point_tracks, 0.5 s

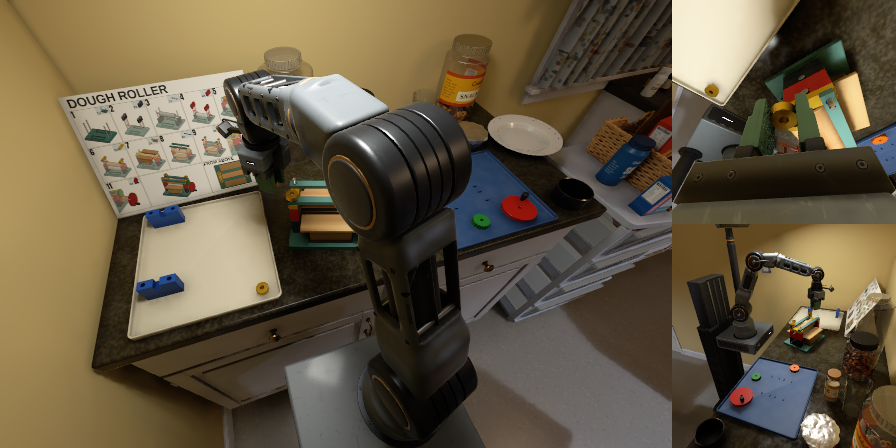R -139 -92 625, 0 63 78, 36 -72 59, 25. Base. Camera 602, 0 -63 -78
0: (259.4, 131.7, 0.532)
1: (265.4, 187.2, 0.612)
2: (275.6, 173.9, 0.639)
base: (0.000, 0.000, 0.000)

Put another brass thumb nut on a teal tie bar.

0: (280.6, 116.6, 0.550)
1: (287.7, 169.1, 0.637)
2: (288.9, 163.1, 0.649)
